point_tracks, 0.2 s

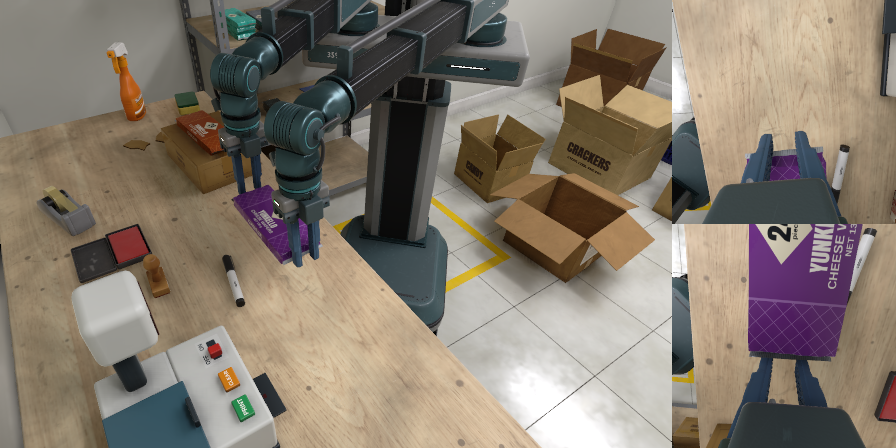R -175 -75 931, -3 73 68, -84 35 -42, 22. L -52 54 784, 2 78 62, -83 36 -43, 22. Camera 692, 1 -76 -65
0: (242.4, 135.1, 0.850)
1: (258.1, 182.9, 0.940)
2: (239.0, 189.5, 0.922)
10: (299.9, 196.9, 0.709)
11: (294.2, 259.3, 0.775)
12: (315.2, 249.7, 0.793)

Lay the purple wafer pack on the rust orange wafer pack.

0: (225.9, 126.8, 0.872)
1: (242.6, 174.5, 0.962)
2: (223.8, 180.9, 0.944)
10: (275.7, 179.8, 0.743)
11: (271.1, 240.5, 0.809)
12: (291.7, 231.8, 0.828)
